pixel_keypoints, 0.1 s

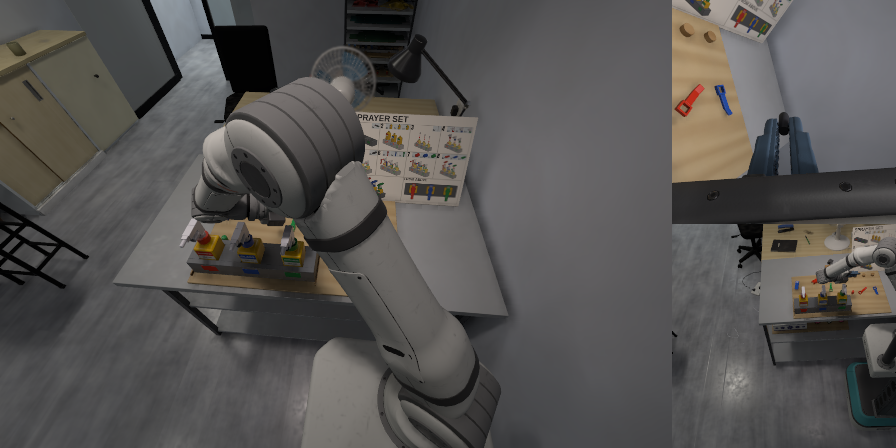R -51 -42 625, 91 0 41, 38 -41 -83, 9. Base. Camera 1489, 0 -63 -78

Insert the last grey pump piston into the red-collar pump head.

R406519445459498437459489450 B500500500
